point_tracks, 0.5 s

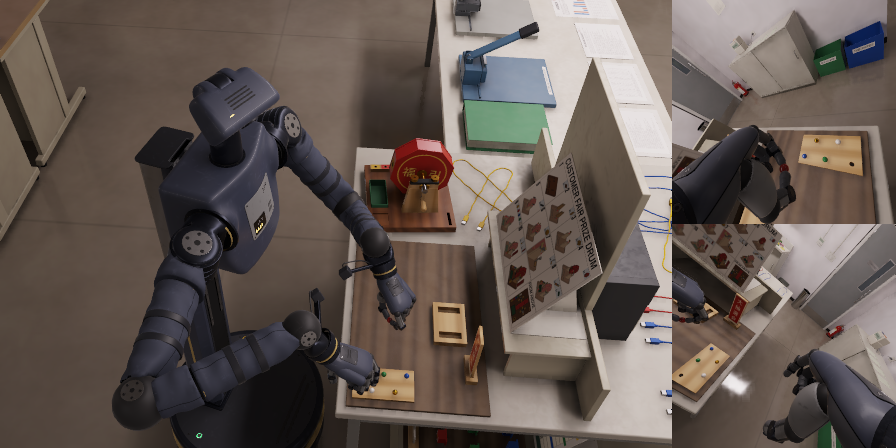R 37 327 1361, -2 69 73, 100 7 -3, 46, tips 15 5 125, 15 88 125, 6 44 74, -10 40 66, -21 39 59. L 138 247 1641, -2 69 73, -58 -60 55, 2, tips 18 -34 106, 18 -58 108, 7 -44 64, -10 -42 57, -22 -41 52. Base. Camera 1535, 2 -69 -73
0: (355.2, 348.0, 1.274)
1: (336.9, 378.1, 1.362)
2: (368.3, 380.5, 1.360)
3: (0.015, 0.005, 0.125)
4: (0.015, 0.088, 0.125)
5: (0.006, 0.044, 0.074)
6: (-0.010, 0.040, 0.066)
7: (-0.021, 0.039, 0.059)
10: (393.6, 291.9, 1.554)
11: (386.8, 318.0, 1.647)
12: (392.4, 324.0, 1.635)
13: (0.018, -0.034, 0.106)
14: (0.018, -0.058, 0.108)
15: (0.007, -0.044, 0.064)
16: (-0.010, -0.042, 0.057)
17: (-0.022, -0.041, 0.052)
base: (0.000, 0.000, 0.000)

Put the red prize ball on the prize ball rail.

0: (354.9, 347.5, 1.274)
1: (336.6, 377.7, 1.362)
2: (368.1, 380.1, 1.360)
10: (390.4, 252.8, 1.625)
11: (385.9, 279.3, 1.720)
12: (390.7, 284.4, 1.709)
13: (0.018, -0.036, 0.105)
14: (0.019, -0.055, 0.106)
15: (0.007, -0.045, 0.064)
16: (-0.010, -0.043, 0.057)
17: (-0.021, -0.041, 0.052)
